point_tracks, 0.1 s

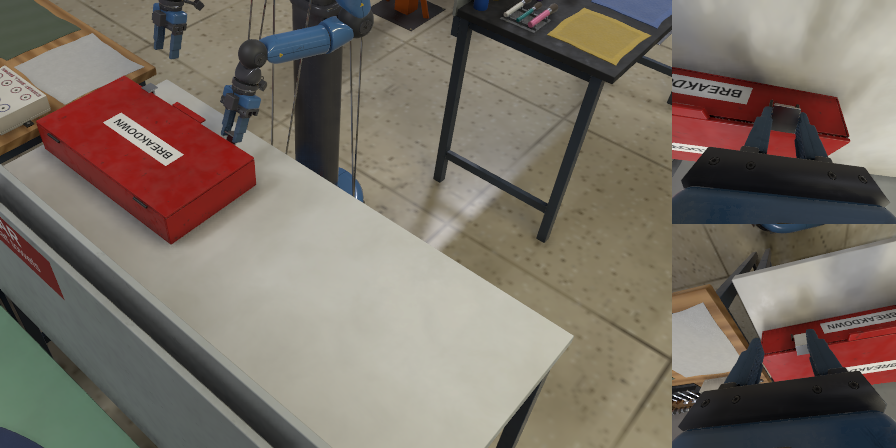R -487 -500 2036, -22 82 53, 74 50 -46, 60. L -277 -239 1890, -30 85 42, 76 48 -44, 34. Base. Camera 1305, 3 -69 -72
0: (169.5, 7.8, 1.972)
1: (156.7, 43.4, 2.054)
2: (174.2, 54.2, 2.017)
10: (242.1, 91.4, 1.839)
11: (238.0, 137.7, 1.878)
12: (224.0, 129.1, 1.902)
base: (0.000, 0.000, 0.000)

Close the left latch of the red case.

0: (169.4, 7.8, 1.972)
1: (156.7, 43.4, 2.054)
2: (174.2, 54.2, 2.017)
10: (240.7, 90.2, 1.835)
11: (235.6, 136.3, 1.873)
12: (222.9, 128.5, 1.895)
